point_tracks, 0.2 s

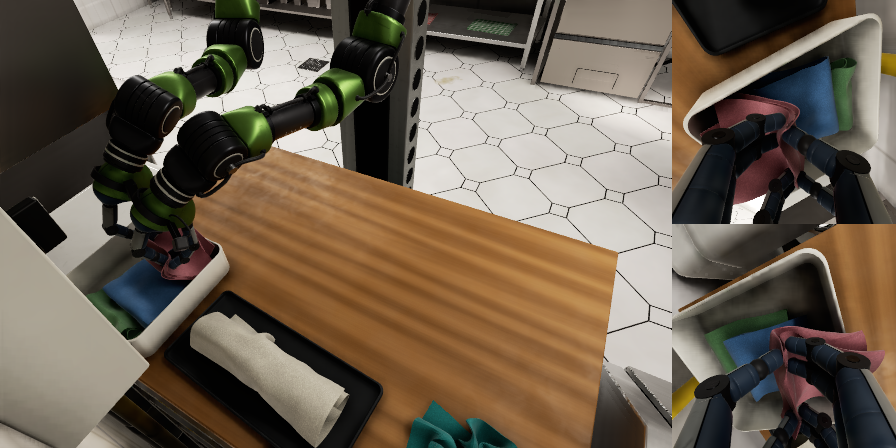R -352 18 726, -5 76 64, 74 -41 54, 0, tips 0 -8 142, 12 10 144, -12 8 144. L -288 59 680, -24 70 68, -85 18 -49, 0, tips 0 6 142, 12 -7 144, -12 -10 146. Base. Camera 600, -7 -69 -72
0: (121.8, 177.9, 0.648)
1: (135.8, 235.4, 0.720)
2: (146.8, 230.8, 0.731)
3: (0.000, -0.008, 0.142)
4: (0.012, 0.010, 0.144)
5: (-0.012, 0.008, 0.144)
10: (162.7, 206.5, 0.599)
11: (159.9, 258.8, 0.675)
12: (172.3, 256.2, 0.685)
13: (0.000, 0.006, 0.142)
14: (0.012, -0.007, 0.144)
15: (-0.012, -0.010, 0.146)
base: (0.000, 0.000, 0.000)

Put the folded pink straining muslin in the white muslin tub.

0: (110.7, 191.0, 0.644)
1: (125.4, 247.4, 0.716)
2: (136.6, 242.6, 0.727)
3: (0.000, 0.009, 0.132)
4: (0.012, -0.006, 0.137)
5: (-0.012, -0.005, 0.138)
10: (151.1, 220.9, 0.596)
11: (149.4, 271.9, 0.671)
12: (162.0, 269.1, 0.681)
13: (0.000, -0.011, 0.132)
14: (0.012, 0.008, 0.137)
15: (-0.012, 0.008, 0.137)
